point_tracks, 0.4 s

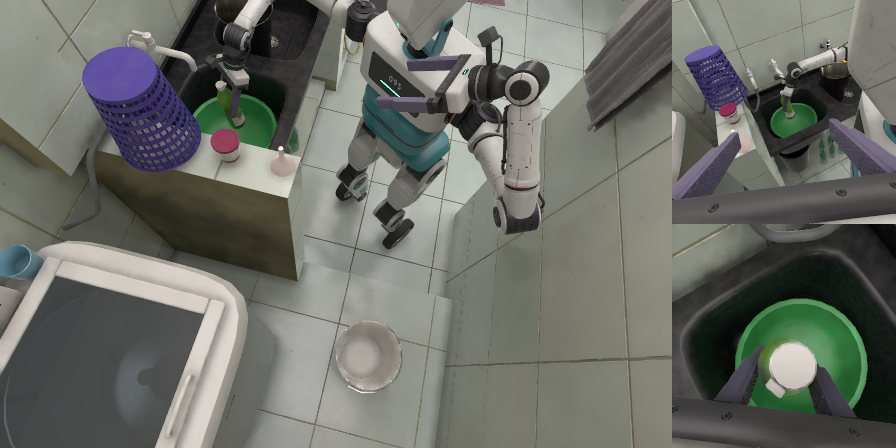R -375 -408 1290, -32 55 77, -58 -75 30, 57. L 136 -306 805, -77 -23 60, 54 -74 41, 128. Camera 2021, 7 -37 -93
0: (230.7, 76.3, 1.197)
1: (232.8, 113.2, 1.278)
2: (221.9, 98.6, 1.301)
10: (450.2, 82.3, 0.733)
11: (412.9, 63.3, 0.835)
12: (381.1, 103.1, 0.775)

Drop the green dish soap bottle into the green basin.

0: (239.6, 91.4, 1.297)
1: (238.3, 124.0, 1.377)
2: (229.2, 110.7, 1.397)
10: (450.4, 82.5, 0.733)
11: (413.1, 63.4, 0.835)
12: (381.3, 103.2, 0.775)
